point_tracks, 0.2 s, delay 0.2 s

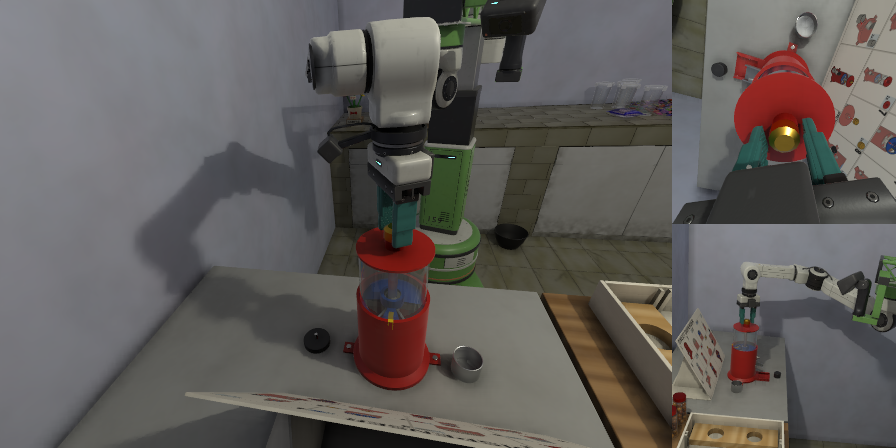R 88 8 450, 7 85 51, 26 48 -84, 41. Base. Camera 536, -7 -86 -51
0: (396.3, 149.6, 0.388)
1: (385.5, 218.8, 0.475)
2: (402.7, 239.0, 0.424)
base: (0.000, 0.000, 0.000)

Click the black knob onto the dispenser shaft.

0: (396.5, 146.6, 0.386)
1: (385.0, 215.9, 0.475)
2: (403.8, 237.7, 0.420)
